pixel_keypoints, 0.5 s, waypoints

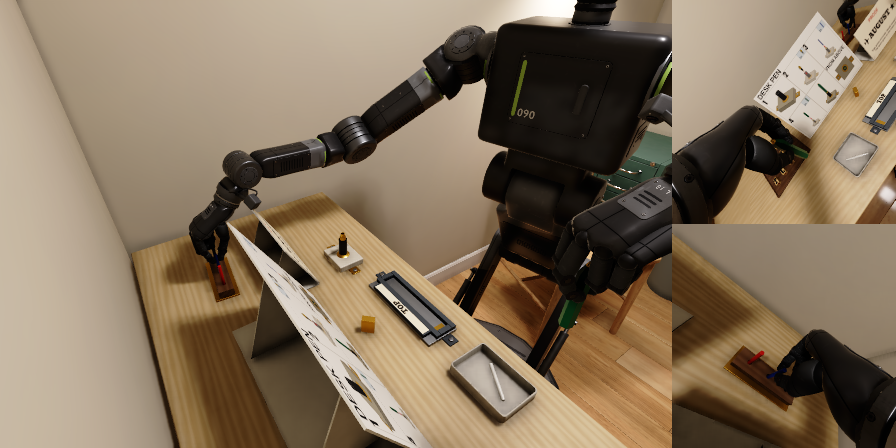R -284 79 892, 2 82 57, -85 31 -42, 0, tips 15 38 124, 16 55 126, 7 44 71, -10 40 62, -21 40 56. L 280 70 427, 3 82 57, 99 -9 8, 6, tips 15 -35 124, 23 -57 125, 6 -56 125, -11 -43 56, -22 -42 51. Base. Camera 633, -3 -82 -57

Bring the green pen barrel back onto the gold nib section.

R362445453380511458368518454t502512497i502488495m500500494r500500496l500500496 L787453500753588499736591501t502487496i498510496m500504498r500500500l501501501 B500500500
